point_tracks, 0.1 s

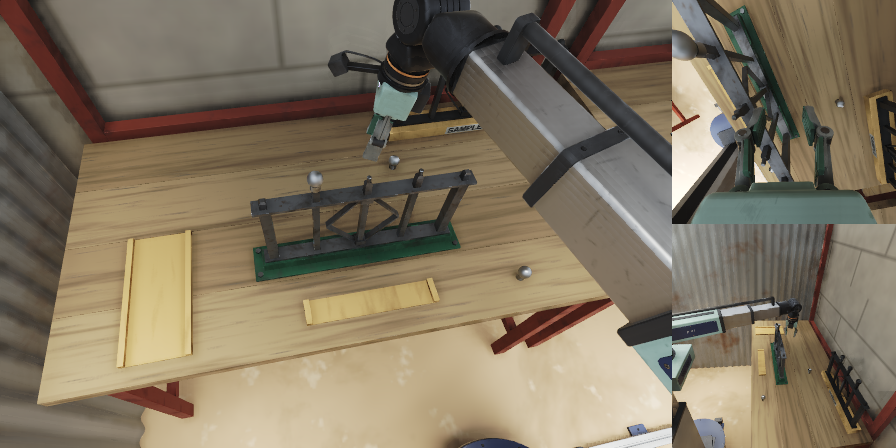R 65 -143 669, -22 51 83, 16 -82 55, 48. Base. Camera 761, 3 -52 -85
0: (398.0, 82.7, 0.570)
1: (370.8, 153.7, 0.651)
2: (374.8, 125.8, 0.688)
base: (0.000, 0.000, 0.000)

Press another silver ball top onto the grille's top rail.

0: (405.2, 86.8, 0.630)
1: (379.8, 150.3, 0.714)
2: (389.8, 126.3, 0.750)
